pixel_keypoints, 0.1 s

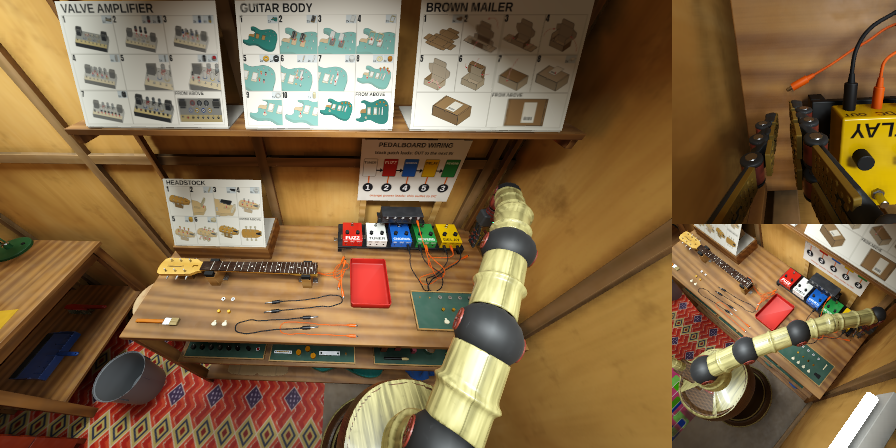R 643 81 1061, 0 71 71, -100 -3 2, 12. Base. Camera 901, 0 -70 -71

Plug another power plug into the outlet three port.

R648496507640524507633523507 B500500500
